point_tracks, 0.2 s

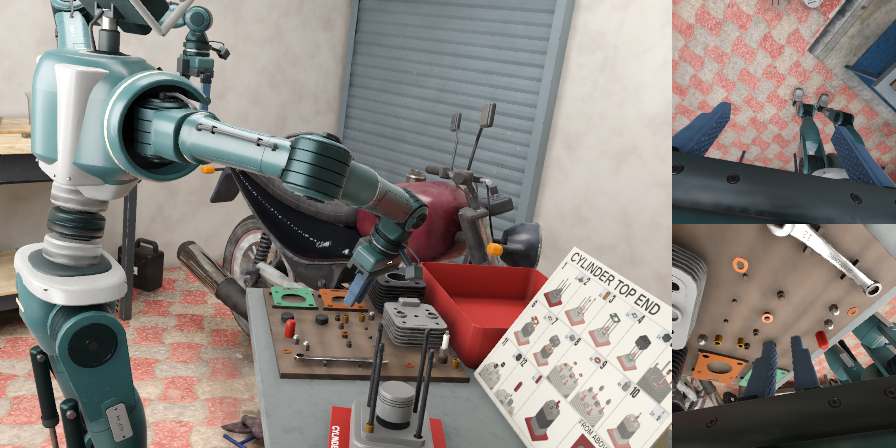R 36 139 1361, -42 79 45, -58 14 -80, 17. L -358 -300 1806, -11 96 26, 56 28 -78, 110. Base. Camera 592, 12 -96 -26
0: (382.6, 247.5, 1.307)
1: (359.3, 294.2, 1.376)
2: (348.4, 298.6, 1.346)
10: (195.7, 55.1, 1.775)
11: (203.5, 107.7, 1.755)
12: (182.4, 100.0, 1.857)
base: (0.000, 0.000, 0.000)

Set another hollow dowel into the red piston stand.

0: (380.2, 249.0, 1.370)
1: (355.7, 294.0, 1.435)
2: (347.4, 299.0, 1.403)
10: (195.7, 55.3, 1.775)
11: (203.4, 107.9, 1.755)
12: (182.3, 100.2, 1.857)
